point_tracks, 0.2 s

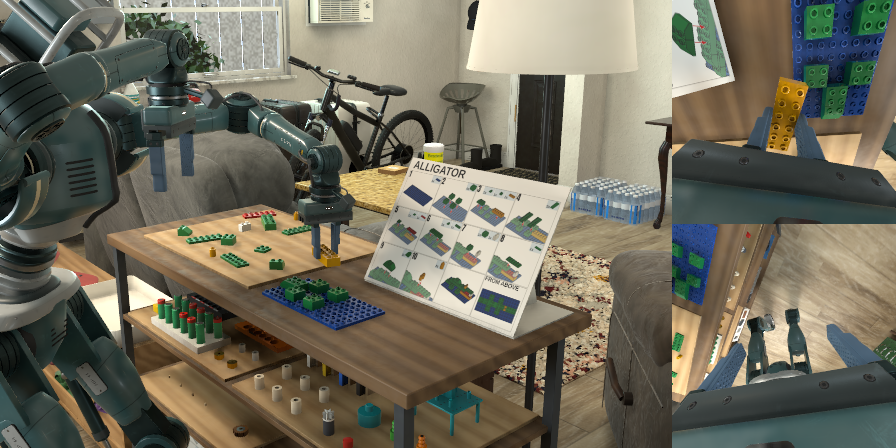R -271 -80 1268, 1 96 27, -18 27 -95, 110. L -23 62 1678, 1 96 28, -93 11 -35, 30. Base. Camera 590, -1 -96 -27
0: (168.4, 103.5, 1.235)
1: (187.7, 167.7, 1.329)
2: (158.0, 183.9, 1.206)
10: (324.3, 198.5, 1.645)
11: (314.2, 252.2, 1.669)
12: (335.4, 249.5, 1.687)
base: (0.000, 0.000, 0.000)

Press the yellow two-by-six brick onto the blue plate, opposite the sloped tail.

0: (168.4, 103.4, 1.235)
1: (187.7, 167.6, 1.329)
2: (158.0, 183.9, 1.206)
10: (329.5, 203.4, 1.596)
11: (325.7, 258.1, 1.624)
12: (334.0, 256.7, 1.633)
